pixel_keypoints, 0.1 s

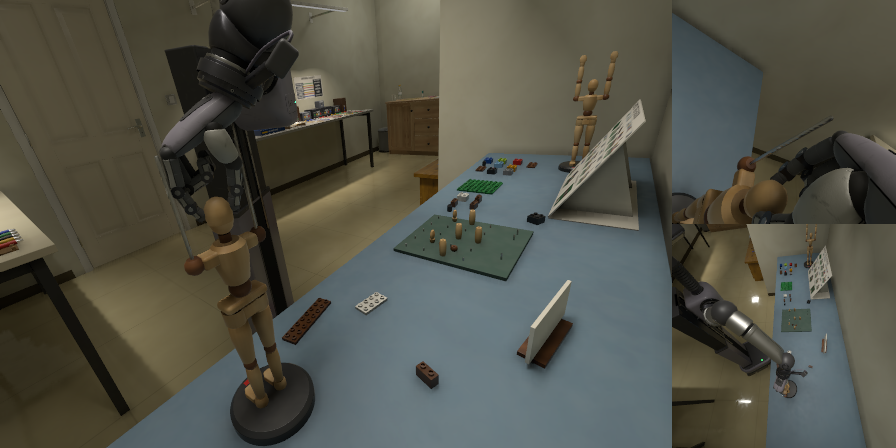R -132 -19 344, 18 91 38, -93 29 -25, 13, tips 11 21 104, 15 56 106, 6 38 53, -9 36 47. Base. Camera 1143, -12 -91 -40

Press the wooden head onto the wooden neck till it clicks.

R339307507389475502371483512t503521494i501479493m500500500r500500501 B500500500
